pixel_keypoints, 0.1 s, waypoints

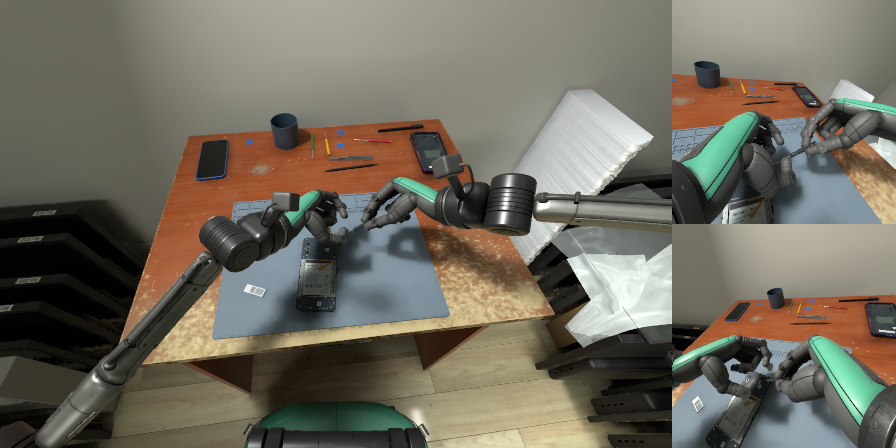R 59 -7 504, -70 52 49, -10 -75 65, 0, tips 12 38 124, 21 48 122, 4 55 123, -9 33 67, -19 34 62. L 22 3 517, 79 36 50, 0 81 -58, 10, tips 17 -29 107, 18 -65 108, 6 -43 74, -10 -40 66, -21 -40 60. Base. Head 0 44. Camera 1258, 0 -60 -80

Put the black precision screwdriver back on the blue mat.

R586435501531502497528485504t499508497i500499500m501493496r500500500l501500500 L457463504513510502512494497t500500500i500501500m500500500r500500499l499500499 B501500500 E500500
